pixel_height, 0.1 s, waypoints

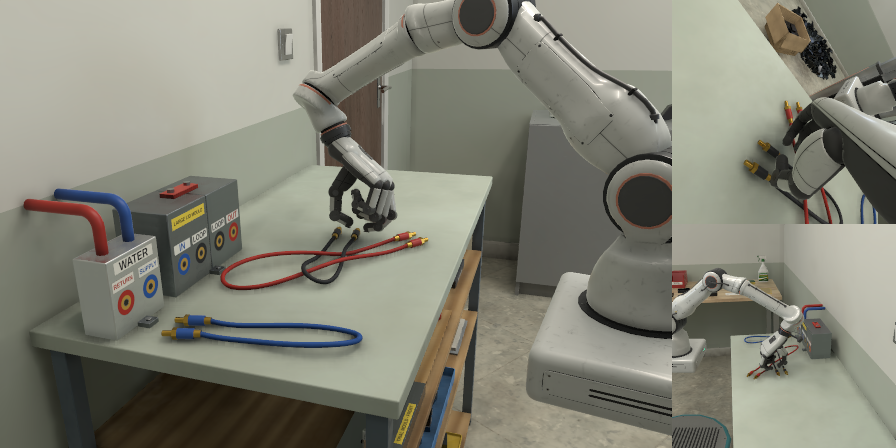R 36 419 1183, -22 96 -15, 96 19 -21, 9, tips 24 45 154, 25 88 156, 9 62 105, -14 57 94, -30 55 85. Base. Camera 442, -1 32 95, 100 2 0

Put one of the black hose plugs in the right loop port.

R357237007503502499501t500500500i500500500m500500499r500500500l500500501 B499500500
